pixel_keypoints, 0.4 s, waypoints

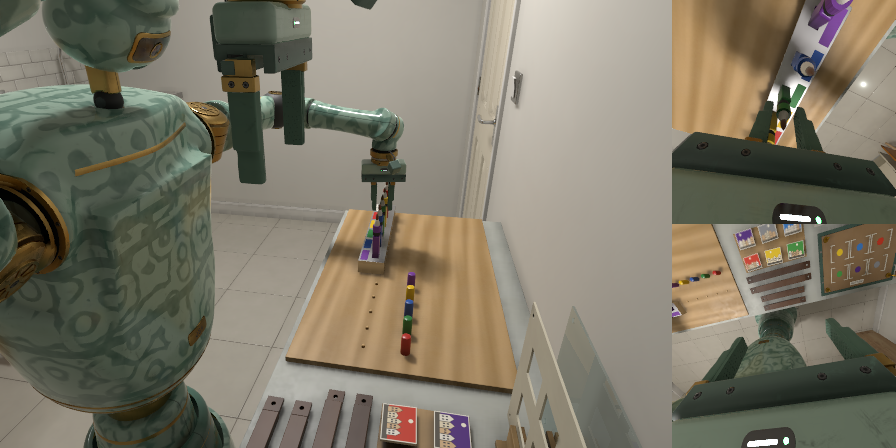R -56 -71 407, 0 90 43, -20 43 -88, 110. L 122 -50 1157, 1 90 43, -100 0 3, 30. Base. Camera 590, -1 -90 -43

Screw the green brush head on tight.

R430172500 L546406500538471500551471500 B500500500
